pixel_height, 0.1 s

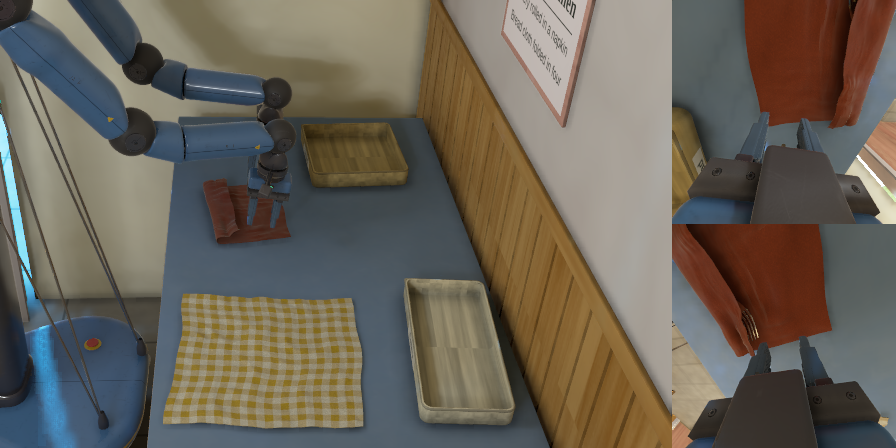R -102 1148 1662, -16 99 -1, 98 16 8, 42. L -119 1148 1868, -15 99 -1, -98 -15 -8, 42. Base. Camera 1201, 4 57 82, 100 -6 0

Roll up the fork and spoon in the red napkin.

R268221044501501485500 L267175044502500486500 B500500500
